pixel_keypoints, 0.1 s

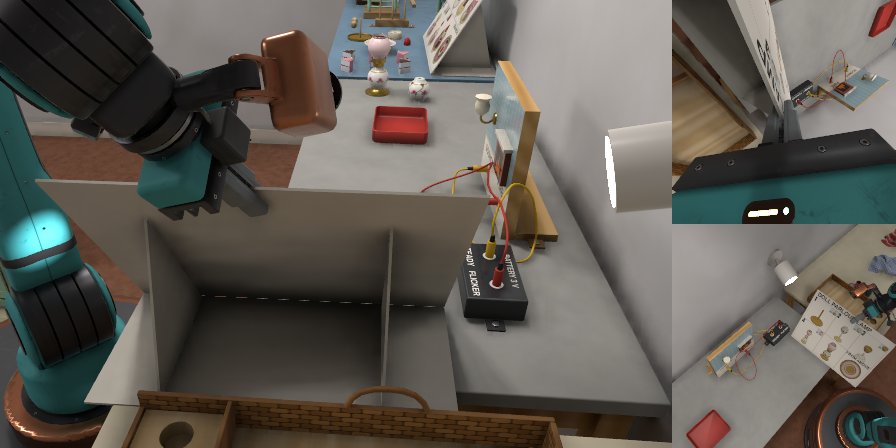R -78 -23 533, 42 43 80, 6 -89 45, 3. Camera 515, 0 -84 -54

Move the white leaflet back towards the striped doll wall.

R335350497416471500418446496
